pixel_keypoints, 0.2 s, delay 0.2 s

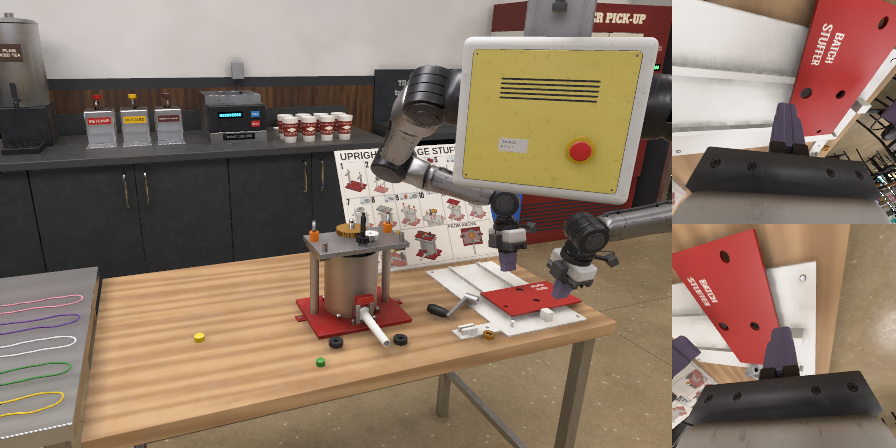R 546 166 1245, -9 84 53, 35 52 -78, 0. L 467 115 1393, 8 99 10, 35 7 -93, 0. Base. Camera 631, 1 -95 -33

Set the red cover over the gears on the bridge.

R739542501 L668497501 B500500500
